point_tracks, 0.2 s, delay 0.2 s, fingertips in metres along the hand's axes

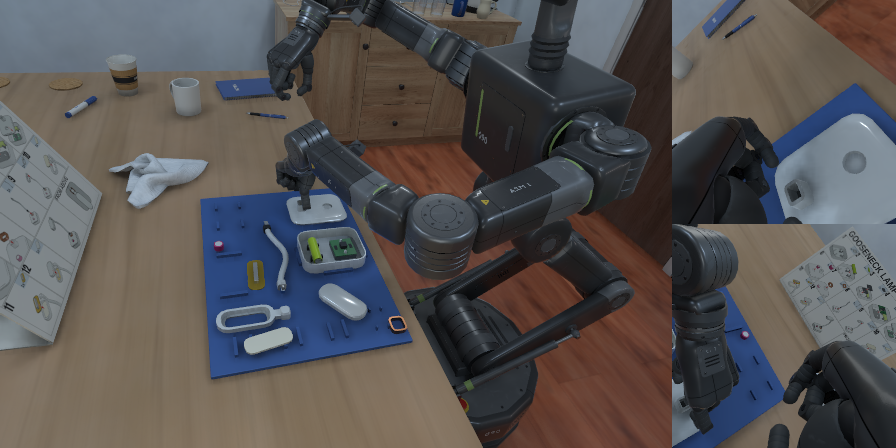R -91 -264 931, -8 79 61, -68 41 -61, 10, tips 18 29 106, 18 64 108, 6 44 74, -10 40 66, -22 39 59. L -77 -56 994, -8 79 61, 26 61 -75, 30, tips 16 -16 107, 16 -78 108, 6 -44 74, -10 -40 66, -22 -39 59. Base. Camera 626, 8 -78 -62
0: (292.7, 39.0, 0.858)
1: (297.0, 96.4, 0.941)
2: (286.4, 99.8, 0.922)
3 thumb: (0.018, 0.029, 0.106)
4 index: (0.018, 0.064, 0.108)
5 middle: (0.006, 0.044, 0.074)
6 ring: (-0.010, 0.040, 0.066)
7 little: (-0.022, 0.039, 0.059)
10: (302.8, 150.9, 0.920)
11: (303.0, 204.4, 0.975)
12: (298.5, 191.8, 1.012)
13 thumb: (0.016, -0.016, 0.107)
14 index: (0.016, -0.078, 0.108)
15 middle: (0.006, -0.044, 0.074)
16 ring: (-0.010, -0.040, 0.066)
17 little: (-0.022, -0.039, 0.059)
base: (0.000, 0.000, 0.000)

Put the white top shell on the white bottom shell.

0: (292.7, 39.3, 0.857)
1: (297.0, 96.7, 0.940)
2: (286.4, 100.1, 0.922)
4 index: (0.018, 0.065, 0.108)
7 little: (-0.021, 0.040, 0.058)
10: (302.8, 151.2, 0.926)
11: (302.9, 204.3, 0.981)
12: (298.5, 191.8, 1.018)
17 little: (-0.021, -0.039, 0.060)
